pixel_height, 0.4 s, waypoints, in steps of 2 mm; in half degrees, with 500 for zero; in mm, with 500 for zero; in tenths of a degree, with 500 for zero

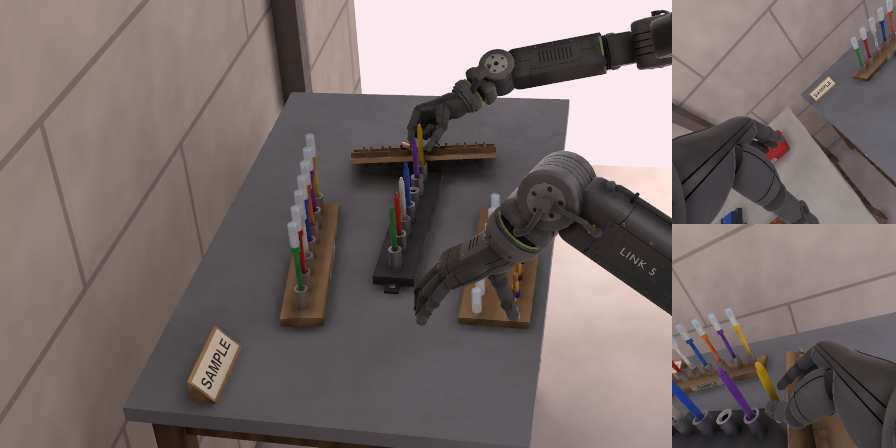R 63 1038 1776, -35 52 -78, -91 -2 40, 9, tips 14 24 105, 13 54 106, 6 37 59, -8 34 52, -18 33 47. L 80 812 1006, 0 100 0, 97 0 -22, 81, tips 13 10 103, 18 -89 104, 3 -90 105, -11 -90 102, -24 -88 86. Base. Camera 1929, -5 56 83, 100 9 0

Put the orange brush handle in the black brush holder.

R423136449499504497501t499500500i500501500m500500503r500499503l500499503 L468309559 B500500500
